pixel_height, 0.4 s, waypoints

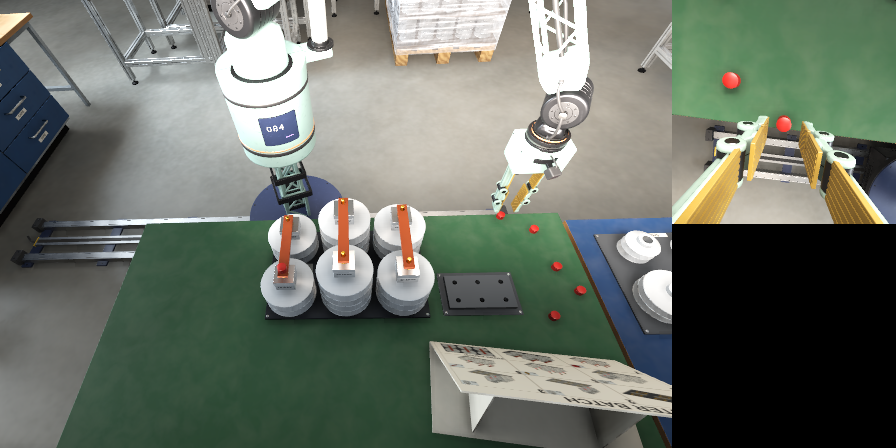R 454 792 607, 0 100 0, -100 0 1, 42. Base. Camera 852, -5 82 57, 100 6 0

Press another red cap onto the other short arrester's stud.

R502210022500500500500 B500500500
